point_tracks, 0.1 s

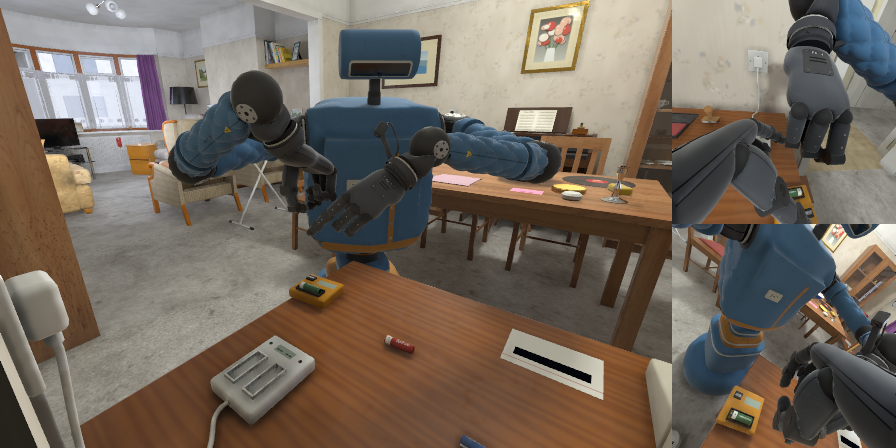R -50 -23 597, 1 94 33, 68 -25 69, 3, tips 17 32 107, 25 60 109, 6 44 75, -13 40 66. L -4 -2 603, -58 57 58, 47 -35 81, 71, tips 17 13 122, 29 -105 124, 6 -44 75, -13 -40 67. Camera 1108, -1 -94 -33
0: (305.6, 144.7, 0.557)
1: (303.3, 212.1, 0.589)
2: (312.6, 209.3, 0.605)
3: (0.017, 0.032, 0.107)
4: (0.025, 0.060, 0.109)
5: (0.006, 0.044, 0.075)
6: (-0.013, 0.040, 0.066)
10: (374.3, 180.5, 0.533)
11: (343.8, 214.1, 0.640)
12: (320.7, 231.0, 0.566)
13: (0.017, 0.013, 0.122)
14: (0.029, -0.105, 0.124)
15: (0.006, -0.044, 0.075)
16: (-0.013, -0.040, 0.067)

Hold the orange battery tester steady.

0: (305.6, 144.5, 0.557)
1: (303.3, 212.0, 0.589)
2: (312.6, 209.2, 0.605)
3: (0.018, 0.032, 0.107)
4: (0.026, 0.060, 0.109)
6: (-0.013, 0.040, 0.067)
10: (374.4, 180.5, 0.533)
11: (343.9, 214.1, 0.639)
12: (320.8, 231.0, 0.566)
14: (0.029, -0.105, 0.123)
